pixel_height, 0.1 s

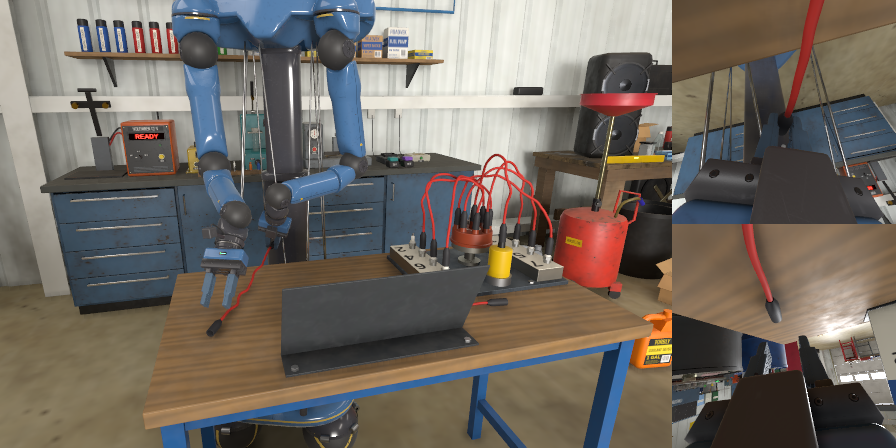R -272 442 836, -9 70 -70, 99 0 -12, 40. L -213 468 1293, -19 85 50, -96 -26 8, 18. Base. Camera 515, 0 30 96, 100 0 0

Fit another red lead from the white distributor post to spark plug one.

R215303066500500500491 L272242047500500500482 B500500500
